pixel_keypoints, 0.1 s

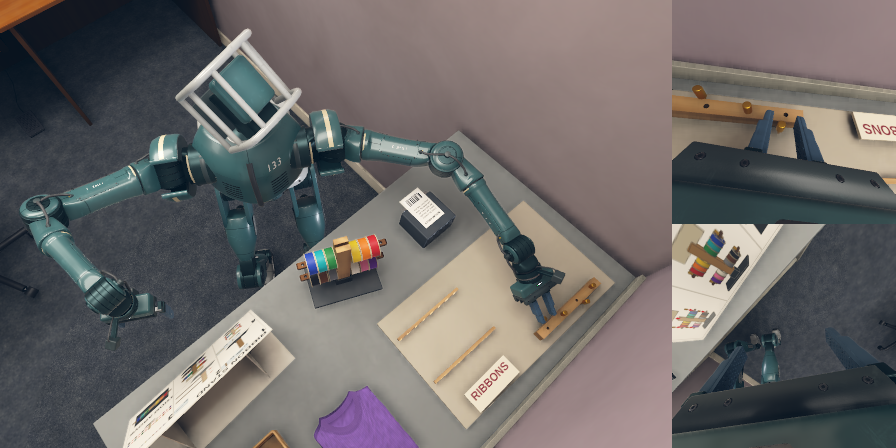R -475 235 1121, 1 41 91, -98 17 -6, 110. L 564 243 1205, 45 86 25, -84 50 -21, 29. Base. Camera 1274, -1 -41 -91

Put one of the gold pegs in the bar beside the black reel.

R289621500 L690580510699643510712628510
